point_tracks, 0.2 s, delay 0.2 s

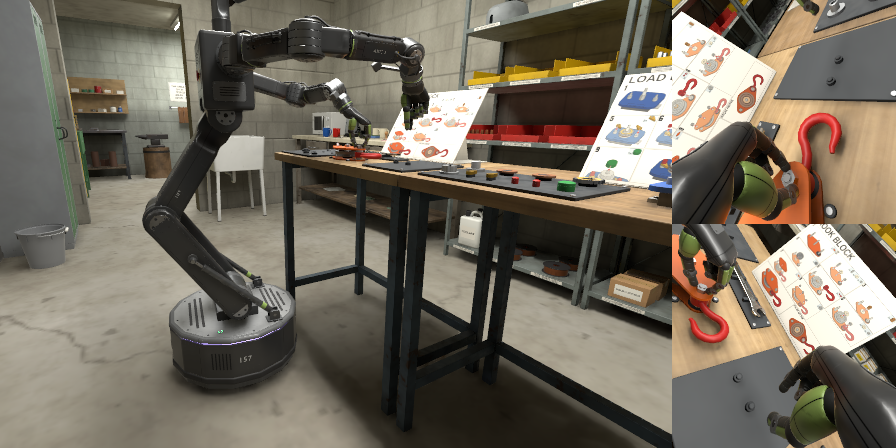R 231 -311 1163, -1 97 26, 41 -24 88, 14, tips 15 26 124, 15 68 125, 6 44 74, -10 40 66, -21 39 60. L 90 -303 1396, -2 96 27, -99 -6 15, 7, tips 15 -31 124, 16 -62 124, 6 -45 74, -9 -41 66, -21 -39 60. Base. Camera 996, 1 -96 -26
0: (410.2, 84.5, 1.131)
1: (406.5, 124.8, 1.148)
2: (409.0, 124.8, 1.178)
3: (0.015, 0.026, 0.124)
4: (0.015, 0.068, 0.125)
5: (0.006, 0.044, 0.074)
6: (-0.010, 0.040, 0.066)
7: (-0.021, 0.039, 0.060)
10: (359.8, 110.2, 1.364)
11: (355.1, 143.1, 1.398)
12: (362.2, 143.3, 1.394)
13: (0.015, -0.031, 0.124)
14: (0.016, -0.062, 0.124)
15: (0.006, -0.045, 0.074)
16: (-0.009, -0.041, 0.066)
17: (-0.021, -0.039, 0.060)
base: (0.000, 0.000, 0.000)

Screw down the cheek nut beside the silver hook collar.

0: (410.3, 84.6, 1.132)
1: (406.6, 124.9, 1.148)
2: (409.1, 124.9, 1.178)
5: (0.006, 0.043, 0.074)
7: (-0.021, 0.038, 0.059)
10: (359.8, 110.4, 1.365)
11: (354.1, 143.3, 1.400)
12: (363.3, 143.5, 1.394)
13: (0.015, -0.026, 0.124)
14: (0.016, -0.067, 0.124)
16: (-0.010, -0.041, 0.066)
17: (-0.021, -0.040, 0.060)
